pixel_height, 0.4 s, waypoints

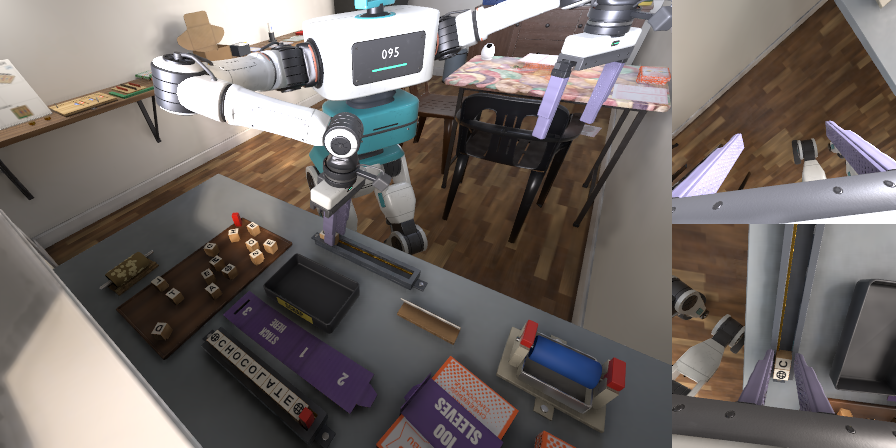R -40 484 520, -14 99 10, -59 0 -81, 32. L 460 298 619, 0 100 0, -92 0 -39, 128. Camera 526, -5 66 75, 100 8 0

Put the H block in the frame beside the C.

R315218081498513497504 L564123228
